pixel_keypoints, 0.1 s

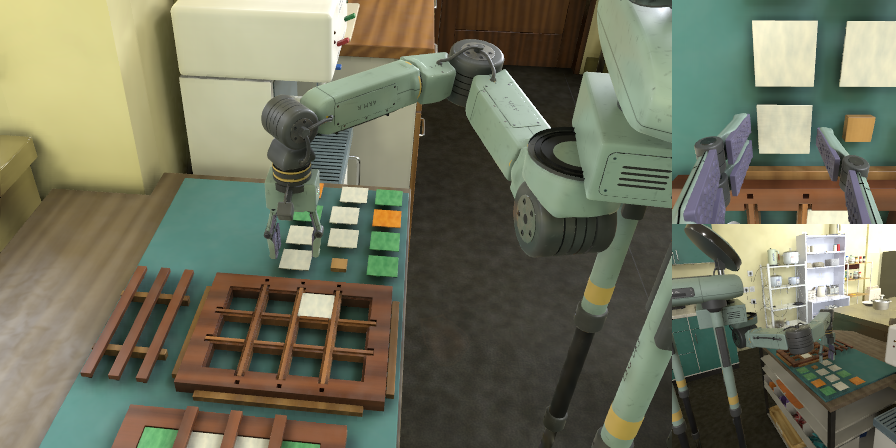R -72 38 1189, 0 80 60, 99 7 -9, 60. Base. Camera 1557, 0 -80 -60

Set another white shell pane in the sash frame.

R456448500437529500481534500 B500500500
